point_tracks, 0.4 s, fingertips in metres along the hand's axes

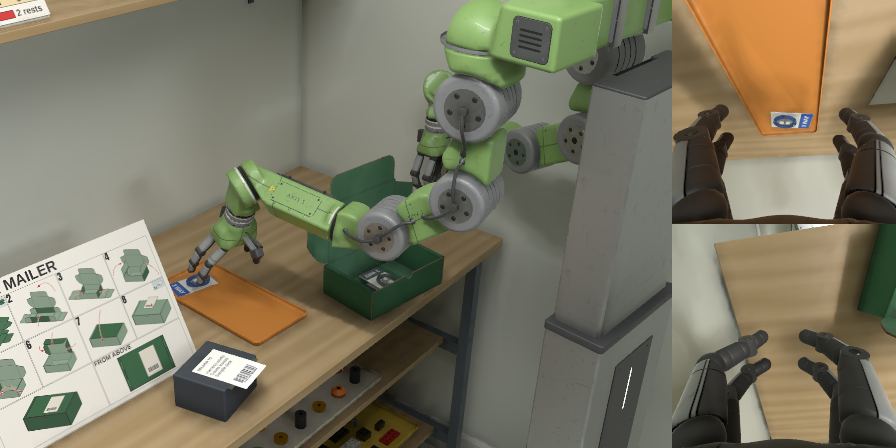R 239 -95 2212, -2 88 47, -69 32 -64, 34, tips 19 -25 147, 18 25 147, -18 24 146, -18 -24 146. L -237 83 1910, -27 65 71, -78 29 -56, 124, tips 18 70 147, 18 -70 147, -18 -70 147, -18 70 147. Base. Camera 1091, 3 -88 -47
0: (435.0, 139.6, 2.156)
1: (438.0, 181.3, 2.230)
2: (424.5, 187.8, 2.195)
3 thumb: (0.019, -0.025, 0.147)
4 index: (0.018, 0.025, 0.147)
5 middle: (-0.018, 0.024, 0.146)
6 ring: (-0.018, -0.024, 0.146)
10: (234.7, 225.8, 1.824)
11: (194.9, 272.9, 1.869)
12: (251.9, 251.6, 1.950)
13 thumb: (0.018, 0.070, 0.147)
14 index: (0.018, -0.070, 0.147)
15 middle: (-0.018, -0.070, 0.147)
16 ring: (-0.018, 0.070, 0.147)
base: (0.000, 0.000, 0.000)

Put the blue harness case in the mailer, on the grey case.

0: (435.0, 139.7, 2.156)
1: (438.1, 181.4, 2.230)
2: (424.5, 187.8, 2.195)
10: (209.7, 225.6, 1.873)
11: (165.2, 260.7, 1.929)
12: (222.7, 241.4, 2.009)
13 thumb: (0.018, 0.071, 0.146)
